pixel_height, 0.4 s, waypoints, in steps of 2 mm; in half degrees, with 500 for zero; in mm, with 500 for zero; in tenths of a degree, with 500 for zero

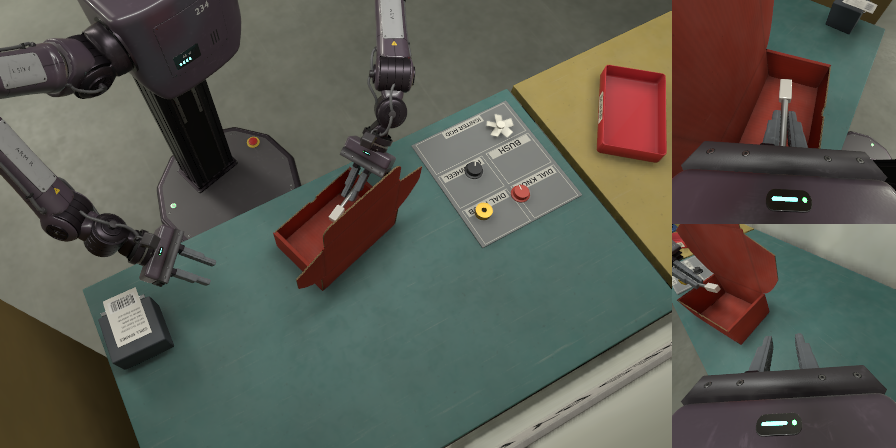R -283 1113 404, 81 57 -15, -18 0 -98, 32. L 15 1168 610, -42 65 -63, -83 0 56, 10. Base. Camera 2078, -1 91 42, 100 2 0

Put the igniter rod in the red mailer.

R205270482500500500500 L327216445500525500497 B500500500
